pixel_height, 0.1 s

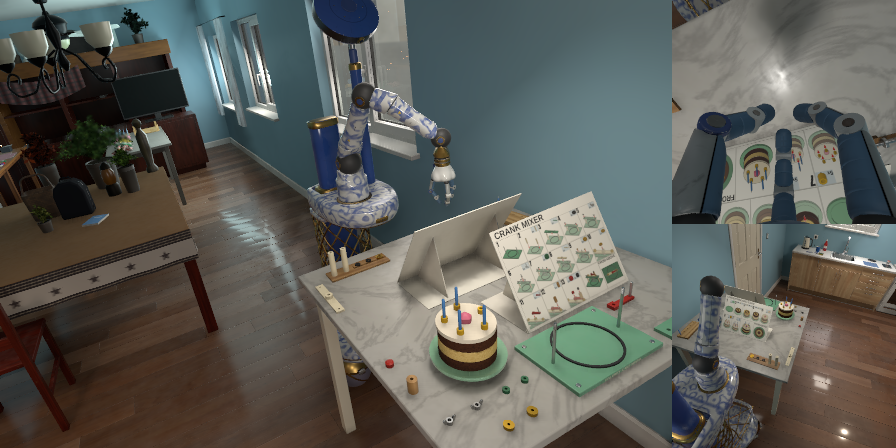R 322 700 1614, 0 100 0, 91 0 -42, 23, tips 0 -19 146, 17 10 147, -17 9 147. Base. Camera 876, -7 41 91, 99 16 0

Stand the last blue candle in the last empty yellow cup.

R453197169500500499499t500500500i499500500m501499500 B500500500
